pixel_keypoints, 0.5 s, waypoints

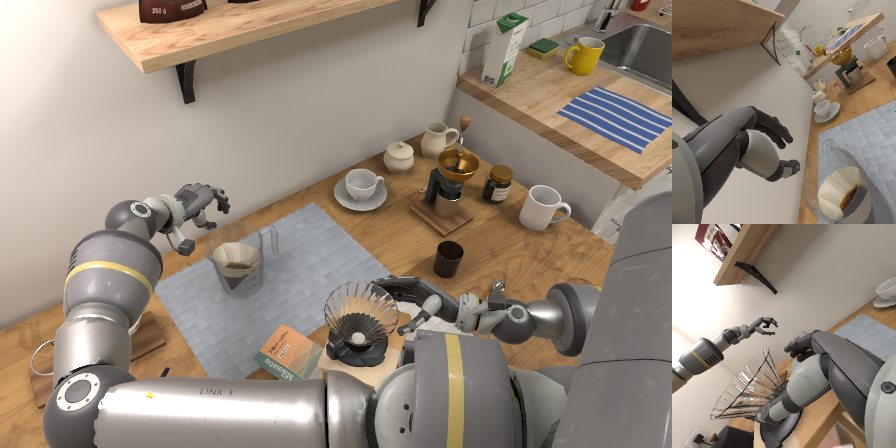R 88 138 761, -92 29 -26, -39 -67 63, 81, tips 14 -7 103, 18 89 104, 3 90 105, -10 90 102, -24 88 86. L -229 -15 889, 18 36 92, -44 86 -25, 23, tips 12 -21 104, 20 -56 105, 6 -57 105, -8 -33 56, -18 -32 50. Camera 894, 2 -69 -72

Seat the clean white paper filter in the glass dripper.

R657550503614620503582552502t499496500i500500500m500499500r500500500l500500500 L352447500375503499388471501t500500500i500501500m500501500r500500500l500500500
